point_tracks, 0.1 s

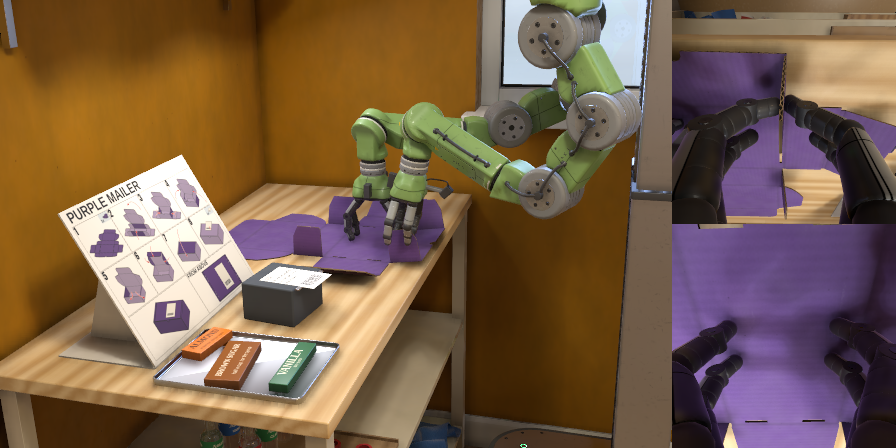R 90 24 1992, 3 95 31, 94 7 -33, 81, tips 18 -49 147, 18 48 147, -18 47 147, -18 -50 147. L 140 26 1827, -15 92 36, -33 30 -89, 0, tips 19 5 146, 18 -9 140, -18 -33 147, -18 33 147. Base. Camera 656, -4 -95 -31
0: (372.3, 184.3, 1.955)
1: (352.9, 231.7, 2.009)
2: (393.9, 235.0, 1.976)
3: (0.018, -0.049, 0.147)
4: (0.018, 0.048, 0.147)
5: (-0.018, 0.047, 0.147)
6: (-0.018, -0.050, 0.147)
10: (409.6, 183.1, 1.783)
11: (398.5, 236.5, 1.818)
12: (400.9, 233.6, 1.836)
13: (0.019, 0.005, 0.146)
14: (0.018, -0.009, 0.140)
15: (-0.018, -0.033, 0.147)
16: (-0.018, 0.033, 0.147)
base: (0.000, 0.000, 0.000)

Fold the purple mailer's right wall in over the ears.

0: (372.6, 189.0, 1.960)
1: (354.1, 236.1, 2.014)
2: (393.7, 239.3, 1.982)
4: (0.018, 0.044, 0.148)
5: (-0.018, 0.044, 0.147)
6: (-0.018, -0.053, 0.147)
10: (383.2, 179.3, 1.801)
11: (385.7, 234.1, 1.827)
12: (388.2, 231.3, 1.845)
13: (0.018, -0.005, 0.142)
14: (0.018, 0.004, 0.133)
